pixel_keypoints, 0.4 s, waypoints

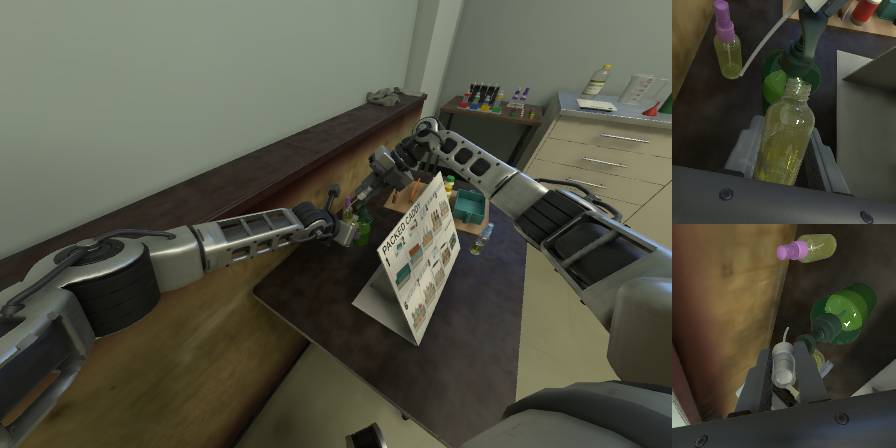R 75 -83 611, -65 56 52, 76 50 41, 21. L 38 23 628, 46 14 88, 79 38 -47, 38. Base. Head -19 41. Camera 527, 0 -75 -66

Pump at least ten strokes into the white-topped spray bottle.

R562374349519428371526433365 L468498383501513407495508383 B500500500
